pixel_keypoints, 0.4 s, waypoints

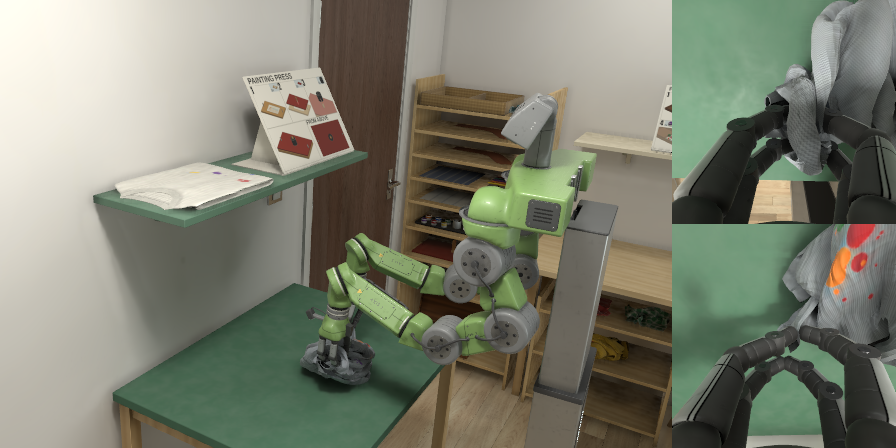R 41 306 2023, -12 92 36, -50 26 -83, 0, tips 18 7 143, 18 22 144, -18 4 147, -18 -5 147. L -15 378 1782, -13 92 37, 49 -26 83, 4, tips 18 31 145, 18 11 140, -18 10 141, -18 29 145. Base. Camera 1854, 5 -94 -33

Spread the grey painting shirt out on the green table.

R531561498526610500523614500t500522483i500462479m500458465r500542465 L498623474491678475487681478t500469488i500528475m500529475r500459482 B500500500
